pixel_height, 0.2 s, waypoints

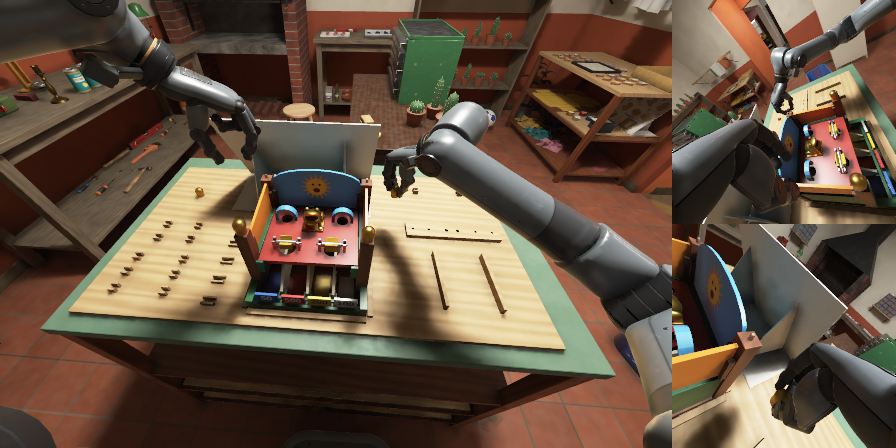R 147 391 503, -1 100 1, -43 -1 90, 14, tips 16 30 123, 25 61 125, 6 61 124, -14 43 56. L -180 232 397, 0 100 -1, -90 0 -43, 30, tips 17 -24 124, 26 -70 125, 6 -70 125, -13 -40 67. Base. Head 3 46. Camera 541, 0 72 70, 100 0 0

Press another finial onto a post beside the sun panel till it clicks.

R398167209500501500486t508536483i498479491m500483491r500500500 L231152310500500500499t500500500i500500500m500500500r500500500 B500500500 E500500
